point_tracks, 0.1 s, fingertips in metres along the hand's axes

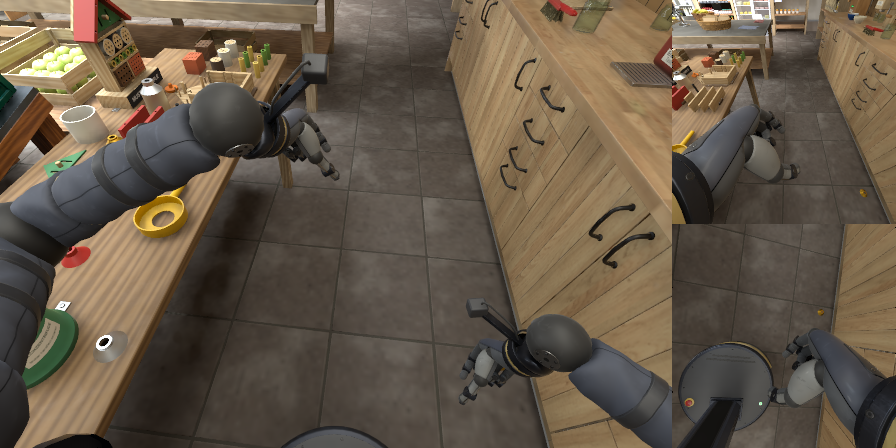R 240 299 585, -44 84 32, 38 -15 91, 35, tips 15 12 124, 15 82 126, 6 44 74, -10 40 66, -21 39 60. L -12 -108 524, 56 43 71, 21 75 -63, 36, tips 15 -12 125, 15 -82 125, 6 -44 74, -10 -40 66, -21 -39 60. Base. Head 6 50. Camera 1406, 0 -64 -77
0: (503.6, 336.9, 0.547)
1: (464.1, 393.1, 0.560)
2: (464.2, 374.7, 0.611)
3 thumb: (0.015, 0.012, 0.124)
4 index: (0.015, 0.082, 0.126)
5 middle: (0.006, 0.044, 0.074)
6 ring: (-0.010, 0.040, 0.066)
7 little: (-0.021, 0.039, 0.060)
10: (278.0, 108.0, 0.439)
11: (330.9, 168.7, 0.506)
12: (324.5, 147.7, 0.541)
13 thumb: (0.015, -0.012, 0.125)
14 index: (0.015, -0.082, 0.125)
15 middle: (0.006, -0.044, 0.074)
16 ring: (-0.010, -0.040, 0.066)
17 little: (-0.021, -0.039, 0.060)
base: (0.000, 0.000, 0.000)
head: (0.100, 0.880)

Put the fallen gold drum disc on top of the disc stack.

0: (503.2, 336.1, 0.548)
1: (463.9, 392.3, 0.562)
2: (464.1, 374.0, 0.612)
6 ring: (-0.010, 0.041, 0.066)
7 little: (-0.022, 0.039, 0.059)
10: (278.6, 107.8, 0.441)
11: (331.2, 168.4, 0.508)
12: (324.8, 147.5, 0.543)
15 middle: (0.007, -0.044, 0.074)
16 ring: (-0.010, -0.040, 0.065)
17 little: (-0.022, -0.039, 0.059)
base: (0.015, 0.000, -0.035)
head: (0.098, 0.881)
